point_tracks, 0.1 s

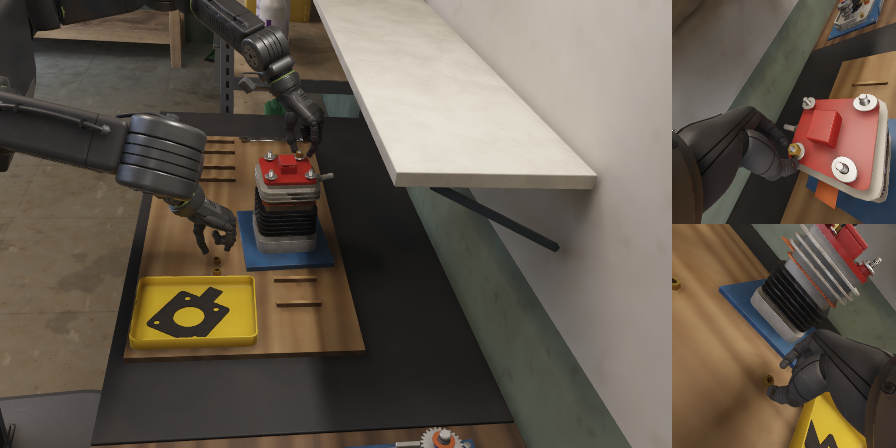R -224 44 1196, -10 84 54, 93 -11 34, 16, tips 13 19 104, 13 60 105, 5 37 63, -8 34 56, -18 33 50. L -66 -145 1245, -9 84 54, -90 -30 31, 10, tips 12 -24 104, 13 -56 105, 6 -37 62, -8 -33 56, -18 -33 50. Base. Camera 751, 10 -84 -54
0: (215.3, 191.0, 1.131)
1: (205.7, 247.6, 1.189)
2: (225.0, 245.3, 1.202)
3: (0.013, 0.019, 0.104)
4: (0.013, 0.060, 0.105)
5: (0.005, 0.037, 0.063)
6: (-0.008, 0.034, 0.056)
7: (-0.018, 0.033, 0.050)
10: (305.3, 90.4, 1.180)
11: (294.4, 146.7, 1.249)
12: (308.0, 150.8, 1.240)
13: (0.012, -0.024, 0.104)
14: (0.013, -0.056, 0.105)
15: (0.006, -0.037, 0.062)
16: (-0.008, -0.033, 0.056)
17: (-0.018, -0.033, 0.050)
base: (0.000, 0.000, 0.000)

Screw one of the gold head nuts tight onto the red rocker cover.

0: (215.3, 191.2, 1.131)
1: (205.6, 247.7, 1.189)
2: (225.1, 245.4, 1.202)
7: (-0.017, 0.033, 0.050)
10: (304.5, 90.9, 1.177)
11: (293.2, 147.2, 1.246)
12: (307.3, 151.5, 1.236)
13: (0.012, -0.024, 0.105)
14: (0.013, -0.055, 0.106)
15: (0.005, -0.037, 0.062)
17: (-0.018, -0.033, 0.049)
